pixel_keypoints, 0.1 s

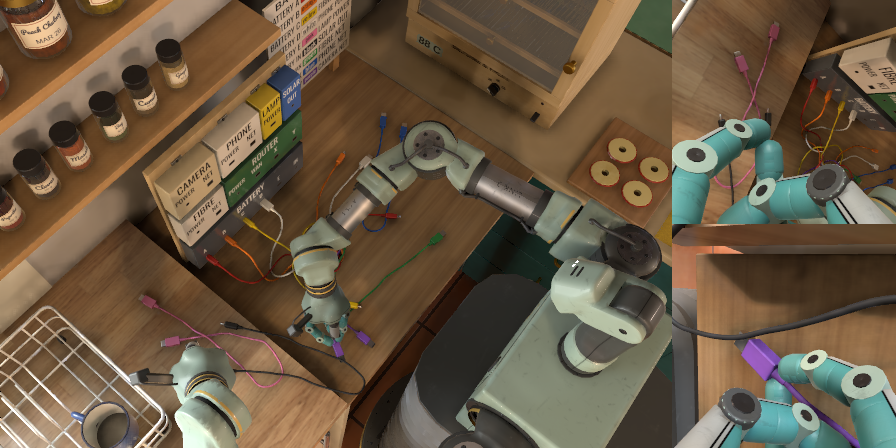R -5 235 1341, 15 76 63, -36 -55 75, 14, tips 0 29 102, 8 0 144, -9 1 144. L -223 204 1051, -29 -18 94, -32 -91 -27, 23, tips 0 -28 102, 19 -8 151, 7 -7 143. Base. Camera 1333, 2 -45 -89

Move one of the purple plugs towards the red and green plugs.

R494592488512659489506647486t500500499i486498492m515498491 L368734500357673500365704499t500500498i497500499m503501498 B500500500
